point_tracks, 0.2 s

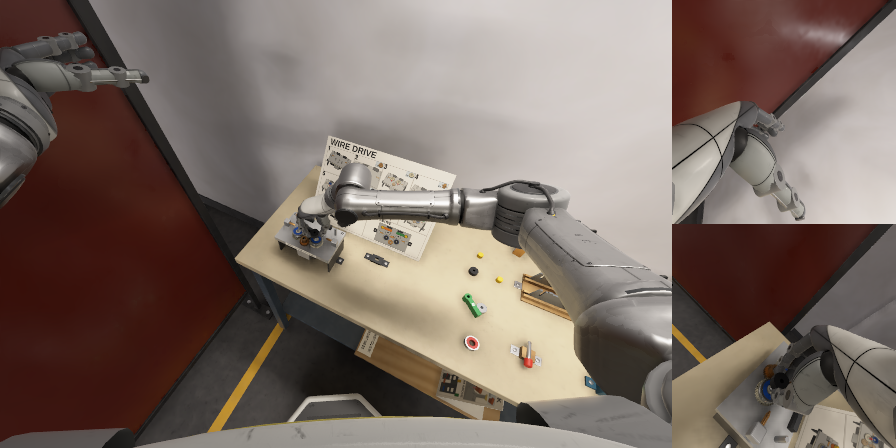R -64 24 797, 1 62 79, -97 -18 15, 18, tips 15 32 134, 26 66 136, 7 66 135, -11 46 60. L -315 -226 366, 51 -61 61, 85 45 -27, 104, tips 9 10 133, 25 -112 135, 6 -113 135, -11 -113 131. Base. Camera 782, 0 -62 -78
0: (310.1, 203.8, 0.703)
1: (319.7, 232.2, 0.794)
2: (307.3, 229.9, 0.800)
3: (0.015, 0.032, 0.134)
4: (0.026, 0.066, 0.136)
5: (0.007, 0.066, 0.135)
6: (-0.011, 0.046, 0.060)
10: (-9.2, 82.7, 0.293)
11: (134.0, 70.8, 0.349)
12: (77.3, 44.9, 0.382)
13: (0.009, 0.010, 0.133)
14: (0.025, -0.112, 0.135)
15: (0.006, -0.113, 0.135)
16: (-0.011, -0.113, 0.131)
base: (0.000, 0.000, 0.000)

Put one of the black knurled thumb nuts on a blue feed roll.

0: (310.3, 204.1, 0.706)
1: (317.0, 231.7, 0.799)
2: (309.5, 230.4, 0.802)
3: (0.016, 0.052, 0.127)
4: (0.024, 0.054, 0.132)
5: (0.007, 0.058, 0.132)
6: (-0.011, 0.045, 0.061)
10: (-9.2, 82.4, 0.292)
11: (134.3, 70.7, 0.349)
12: (77.5, 44.7, 0.382)
